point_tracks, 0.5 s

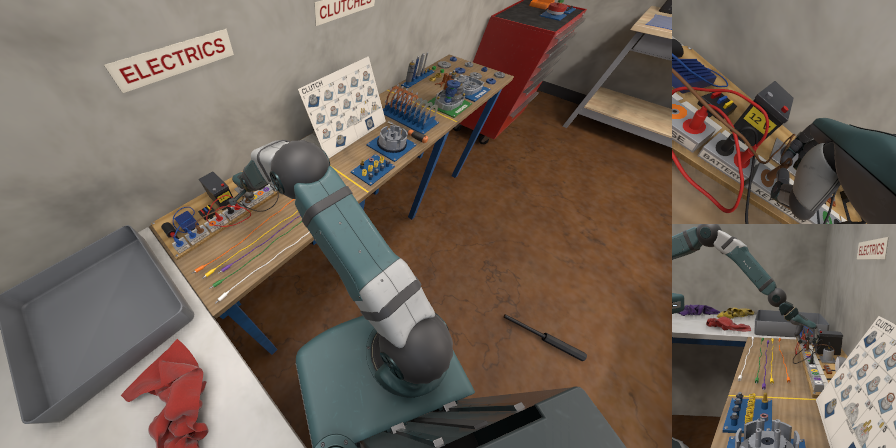R -330 -104 962, -8 49 87, -62 -71 34, 0, tips 15 36 106, 19 56 107, 6 43 70. Base. Camera 1629, 0 -59 -81
0: (237.6, 173.3, 0.858)
1: (246.8, 196.6, 0.959)
2: (244.1, 193.0, 0.966)
3: (0.015, 0.036, 0.106)
4: (0.019, 0.056, 0.107)
5: (0.006, 0.043, 0.070)
base: (0.000, 0.000, 0.000)

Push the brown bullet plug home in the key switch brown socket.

0: (238.2, 173.7, 0.858)
1: (247.2, 196.8, 0.959)
2: (244.5, 193.2, 0.966)
3: (0.022, 0.064, 0.084)
4: (0.025, 0.031, 0.088)
5: (0.006, 0.043, 0.065)
